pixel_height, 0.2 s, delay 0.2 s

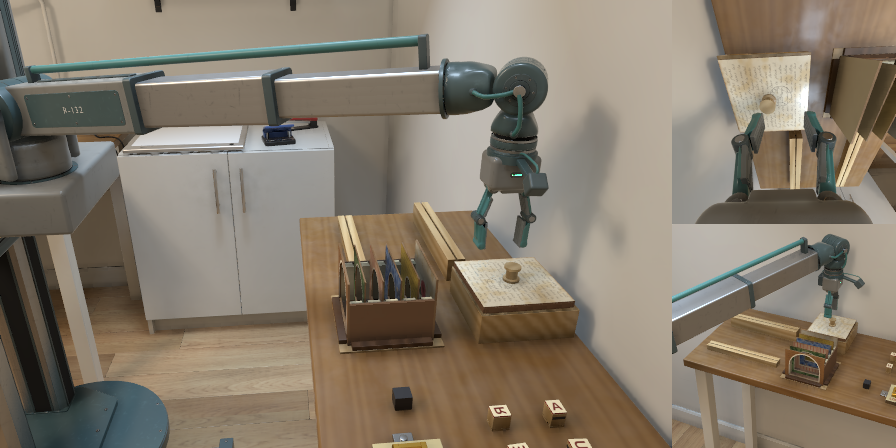R 248 363 744, 0 100 0, -99 0 -10, 51. Base. Camera 501, 0 41 91, 100 1 0

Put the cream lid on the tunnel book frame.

R513249116500500499500 B500500500
